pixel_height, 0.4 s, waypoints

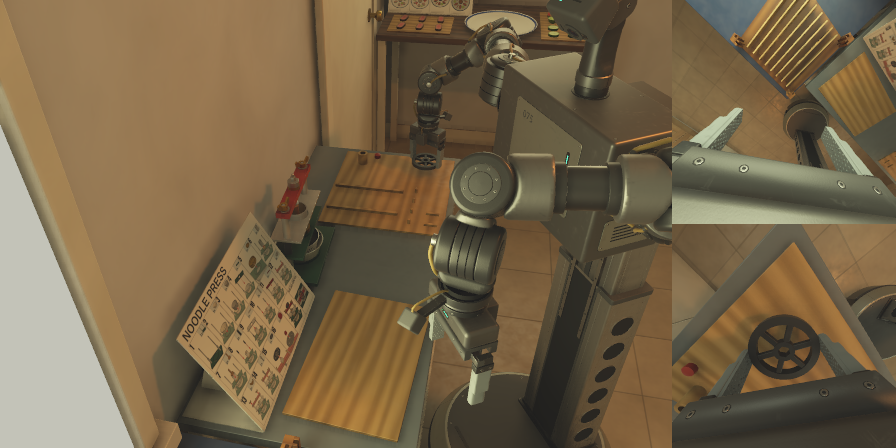R 260 1110 1762, 0 100 0, 76 0 -65, 91. L 144 696 571, 0 100 0, -31 0 95, 110. Base. Camera 1168, -2 61 79, 100 4 0

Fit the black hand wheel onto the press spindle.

R399163117500500500490 L454361471 B500500500
